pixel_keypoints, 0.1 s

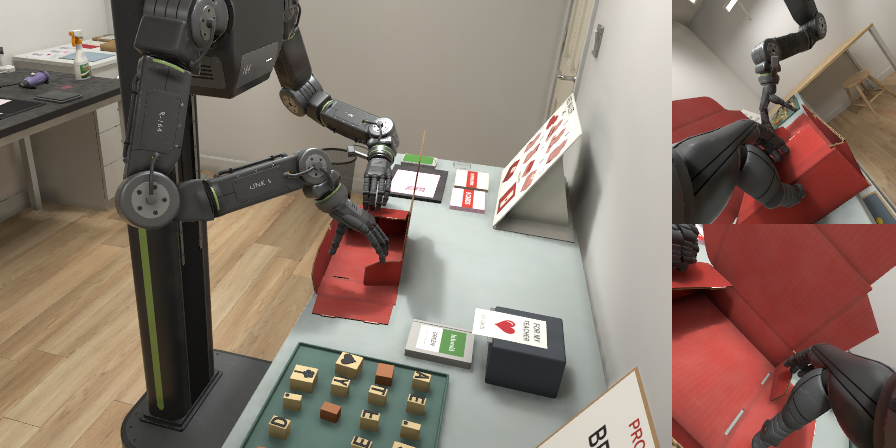R 43 55 1166, -3 90 43, 100 6 -7, 81, tips 12 -10 103, 18 88 105, 3 88 106, -11 89 102, -23 87 86. L 76 -41 1366, -11 99 3, 11 -2 99, 39, tips 13 -13 104, 18 -66 105, 3 -64 104, -11 -66 102, -23 -68 92. Base. Camera 1430, 5 -90 -44

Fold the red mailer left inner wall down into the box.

R524460501496540501544546502t500500500i500500500m501497501r500499500l500500501 L538404498533479506531482501t500499501i499500500m500495503r500500500l500499500 B500500500
